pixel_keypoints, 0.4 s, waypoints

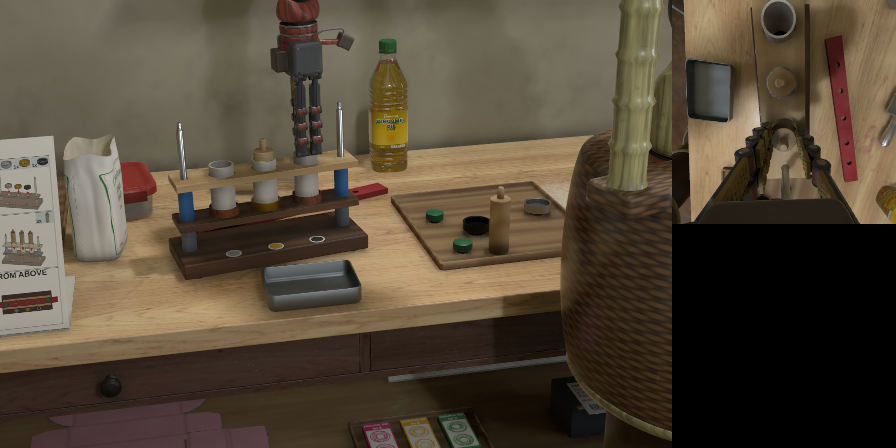R -55 -144 1758, 4 92 38, -35 -34 87, 33. Camera 742, -3 -92 -39

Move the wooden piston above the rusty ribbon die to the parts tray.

R465184476472295478465286474
